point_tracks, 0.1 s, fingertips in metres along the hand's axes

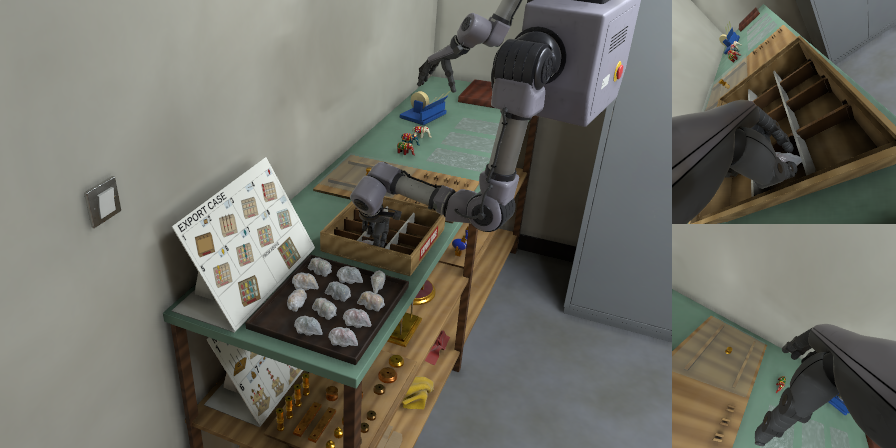R 324 -445 2178, 0 86 51, -81 -30 51, 96, tips 15 -12 123, 26 105 124, 5 106 125, -16 106 122, -40 102 103. L 120 60 1920, -4 90 44, -31 41 -86, 4, tips 15 -33 125, 22 -60 126, 5 -44 75, -11 -40 66, -27 -37 60. Base. Camera 1081, 0 -86 -51
0: (438.9, 47.1, 2.117)
1: (452.1, 87.8, 2.149)
2: (420.2, 80.7, 2.208)
3 thumb: (0.015, -0.012, 0.123)
4 index: (0.026, 0.105, 0.124)
5 middle: (0.005, 0.106, 0.125)
6 ring: (-0.016, 0.106, 0.122)
7 little: (-0.040, 0.102, 0.103)
10: (380.6, 205.6, 1.867)
11: (376.4, 246.0, 1.910)
12: (378.6, 242.3, 1.931)
13 thumb: (0.015, -0.033, 0.125)
14 index: (0.022, -0.060, 0.126)
15 middle: (0.005, -0.044, 0.075)
16 ring: (-0.011, -0.040, 0.066)
17 little: (-0.027, -0.037, 0.060)
base: (0.000, 0.000, 0.000)

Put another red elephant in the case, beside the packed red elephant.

0: (438.9, 47.2, 2.117)
1: (452.2, 87.9, 2.149)
2: (420.3, 80.7, 2.208)
10: (380.7, 202.1, 1.862)
11: (376.5, 242.7, 1.904)
12: (378.7, 239.0, 1.925)
15 middle: (0.005, -0.044, 0.074)
